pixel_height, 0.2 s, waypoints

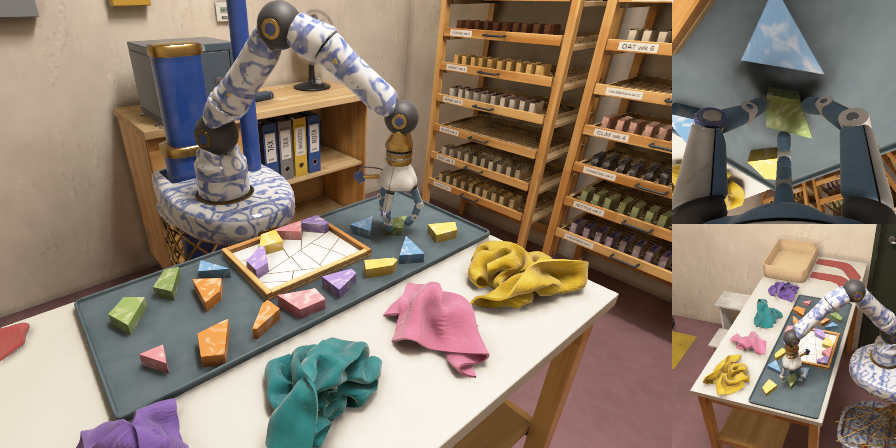R 141 493 929, 0 100 0, 50 0 87, 47, tips 0 -31 147, 28 16 147, -28 16 147. Base. Camera 531, 0 48 88, 100 1 0

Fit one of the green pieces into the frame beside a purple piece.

R394221033500500500498t500501499i498499499m502499499 B500500500
